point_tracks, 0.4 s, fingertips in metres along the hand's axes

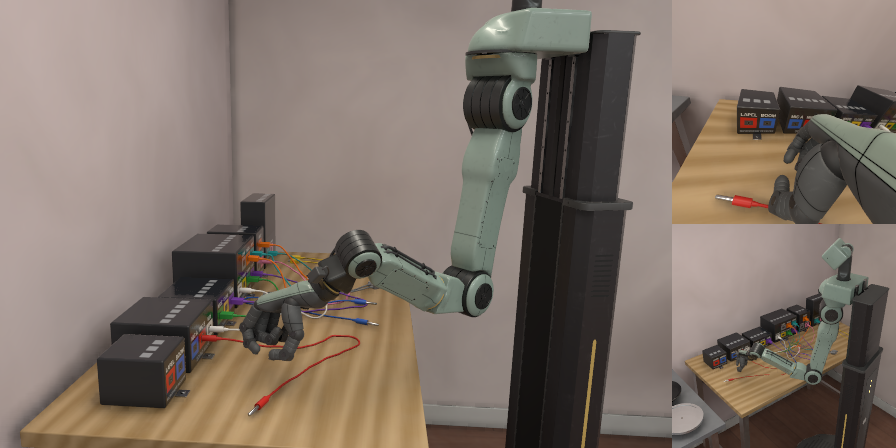R -134 248 1061, -27 96 -11, -83 -18 54, 11, tips 22 35 129, 23 78 131, 8 52 89, -13 48 80. Base. Camera 525, 1 -98 -20
0: (281.2, 294.1, 1.074)
1: (269.2, 359.5, 1.052)
2: (256.5, 354.5, 1.069)
3 thumb: (0.022, 0.035, 0.129)
4 index: (0.023, 0.078, 0.131)
5 middle: (0.008, 0.052, 0.089)
6 ring: (-0.013, 0.048, 0.080)
base: (0.000, 0.000, 0.000)

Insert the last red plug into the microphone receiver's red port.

0: (282.5, 308.8, 1.061)
1: (278.0, 376.4, 1.034)
2: (262.8, 373.1, 1.046)
4 index: (0.023, 0.078, 0.130)
